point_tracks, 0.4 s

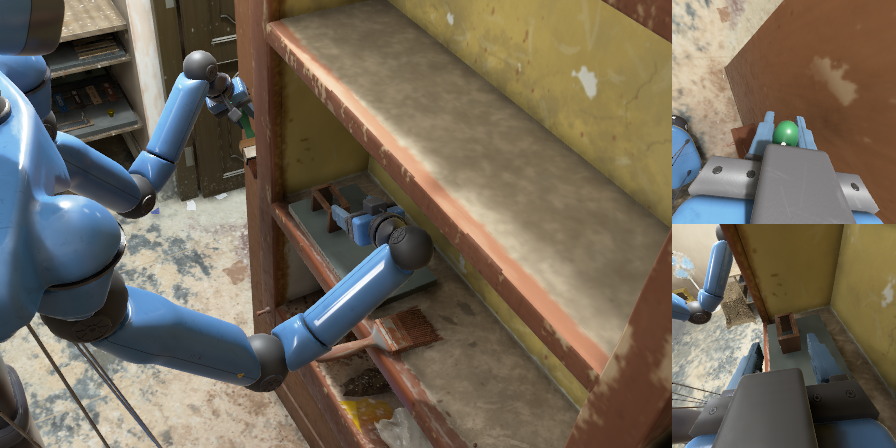R 36 -30 1395, -40 -31 86, 91 -26 33, 64. L -219 -260 1789, 36 38 85, 89 -42 -19, 29. Base. Camera 2235, 4 -73 -68
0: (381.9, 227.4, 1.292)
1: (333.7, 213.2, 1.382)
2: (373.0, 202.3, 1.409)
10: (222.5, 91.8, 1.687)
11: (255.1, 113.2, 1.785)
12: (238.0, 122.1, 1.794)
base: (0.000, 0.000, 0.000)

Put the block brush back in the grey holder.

0: (381.7, 227.6, 1.291)
1: (333.6, 213.4, 1.381)
2: (372.9, 202.5, 1.408)
10: (210.1, 105.4, 1.681)
11: (243.1, 126.2, 1.776)
12: (236.2, 128.4, 1.785)
